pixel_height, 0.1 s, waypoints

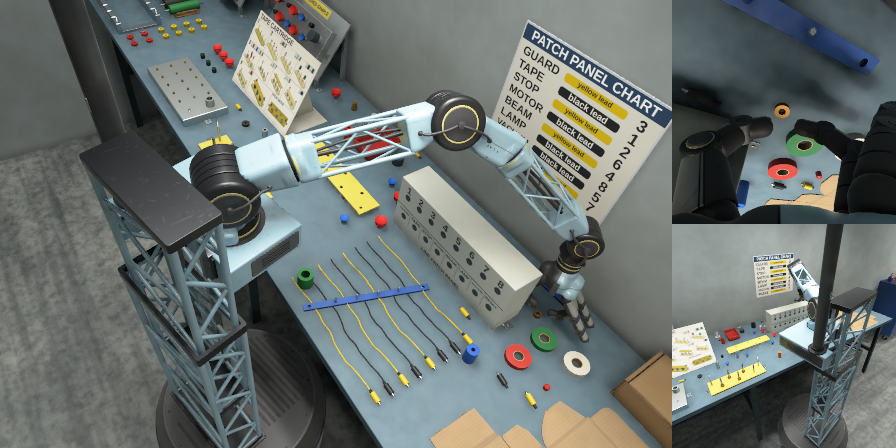R 648 1194 743, -4 99 -13, 80 -5 -60, 26, tips 0 -26 157, 30 122 159, 0 23 160, -30 124 158. Base. Camera 1228, 5 76 65, 100 -6 0

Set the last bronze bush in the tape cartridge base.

R537315002500499499501t500500499i500503497m500500500r500501499 B500500500
